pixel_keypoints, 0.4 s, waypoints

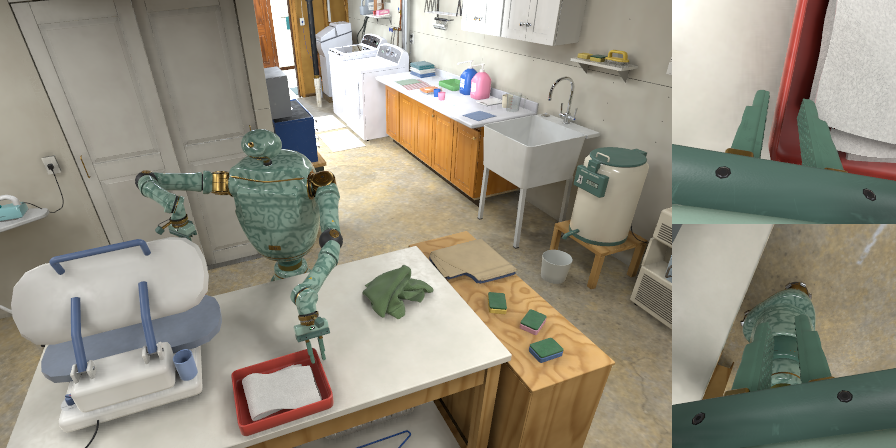R -604 102 1757, 8 85 52, -84 -22 49, 20. L -61 448 1440, 22 98 2, -95 22 -23, 26. Base. Camera 1162, -8 -86 -51

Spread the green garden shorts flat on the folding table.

R345499500 L467603498468657500482651499 B500500500
